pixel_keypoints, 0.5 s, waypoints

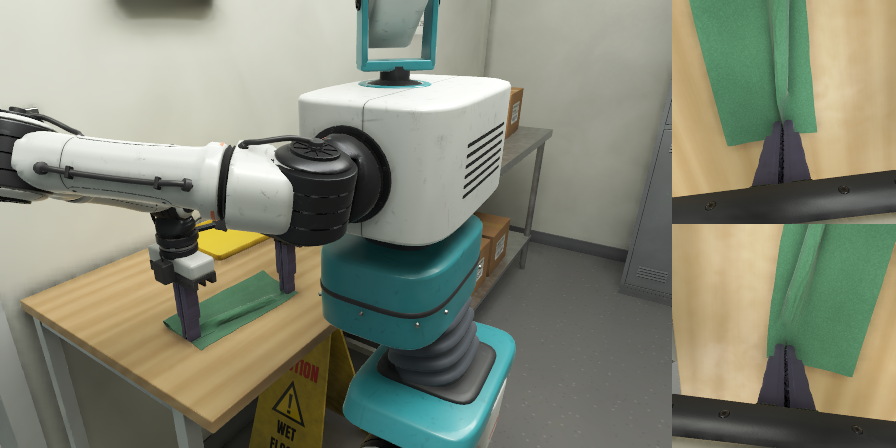R -106 134 1038, 1 92 38, -78 -24 58, 2. L -267 199 885, 1 92 38, 78 23 -58, 2. Base. Camera 536, -1 -92 -38

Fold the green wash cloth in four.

R450518499458597495447589502 L349578496365669489351658502 B500500500
